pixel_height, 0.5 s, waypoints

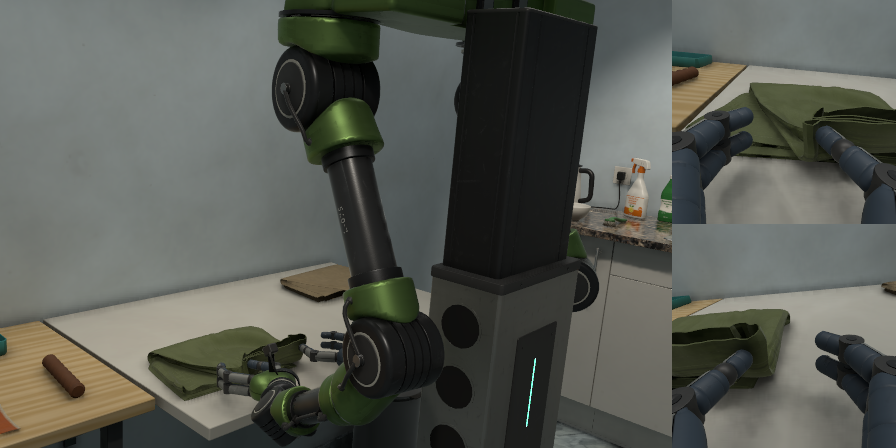R -8 558 1407, -77 6 64, 64 0 77, 54, tips 0 -36 146, 12 35 147, -12 35 147. L -158 557 1250, -68 7 73, 74 -1 68, 54, tips 0 36 145, 12 -34 147, -12 -35 147. Base. Camera 605, 1 20 98, 100 -6 0

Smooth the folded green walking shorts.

R323342050500507499499t500500500i500500500m500500500 L235371051500493500499t500500500i500500500m500499500 B500500500
